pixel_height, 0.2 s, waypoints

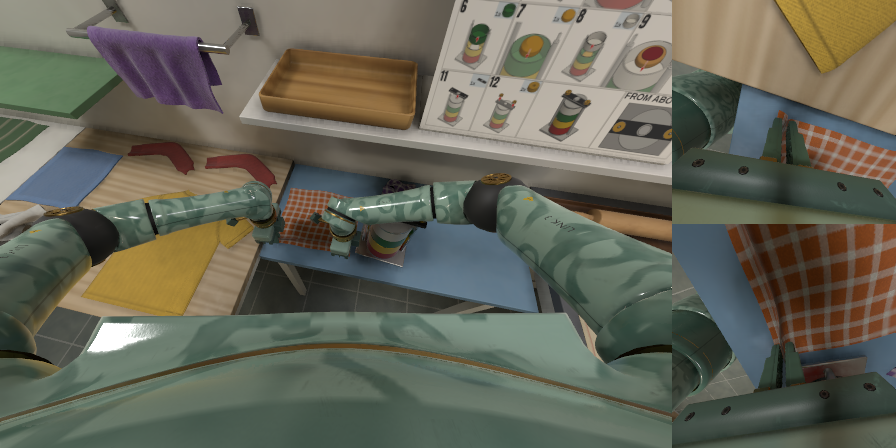R 30 648 265, 8 100 -2, 26 0 97, 6. L -192 649 307, 1 100 -1, 10 1 99, 8. Base. Camera 662, 0 88 48, 100 0 0

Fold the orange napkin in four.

R345249013500500500495 L275237011500500501494 B500500500
